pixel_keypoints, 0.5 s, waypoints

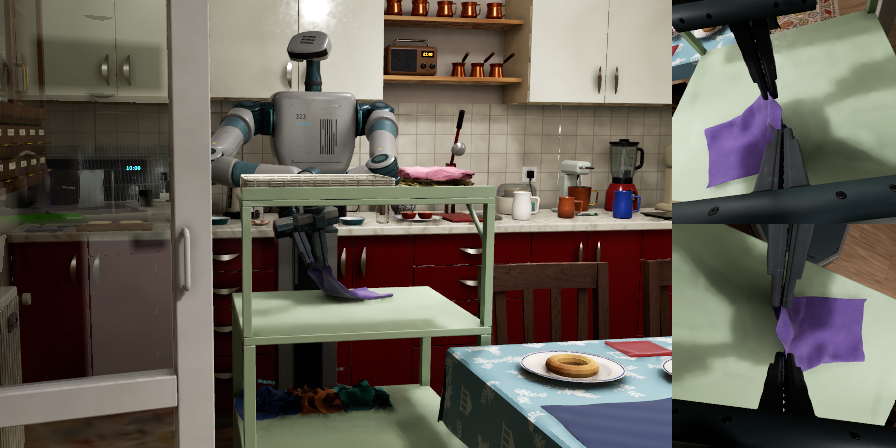R -37 122 2248, 15 96 22, 92 -22 31, 3. L -82 115 2327, 36 79 -50, -92 22 -31, 2. Base. Camera 1301, 1 -99 -12

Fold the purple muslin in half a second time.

R486452503487511504491510502 L473461509478507507482506505 B500500500
